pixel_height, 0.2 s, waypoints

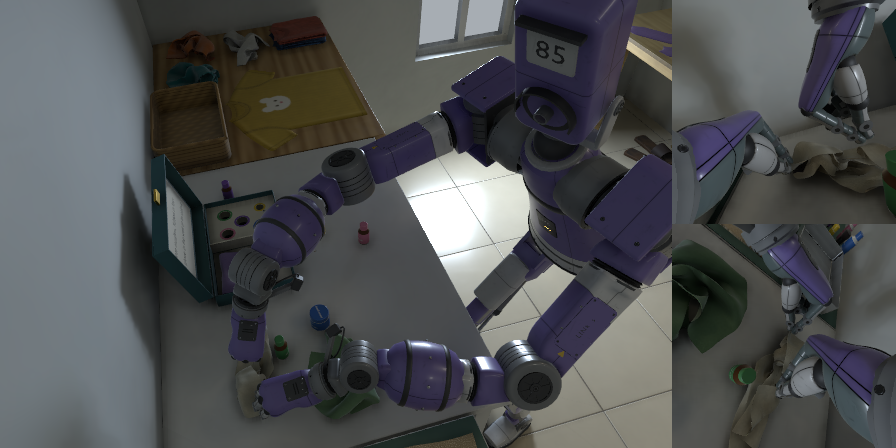R -216 911 534, -23 90 38, -8 37 -92, 0, tips 13 42 126, 17 51 126, 7 45 63, -10 43 56. L -186 927 426, -51 85 12, 81 42 42, 0, tips 12 -43 125, 20 -50 125, 6 -45 63, -10 -43 56. Base. Camera 971, -3 72 69, 100 5 0

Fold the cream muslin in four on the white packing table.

R250345063500500500501t502502499i499500500m500498506r500499505 L261399048500500500500t504485495i499514494m500500500r500500500 B500500500
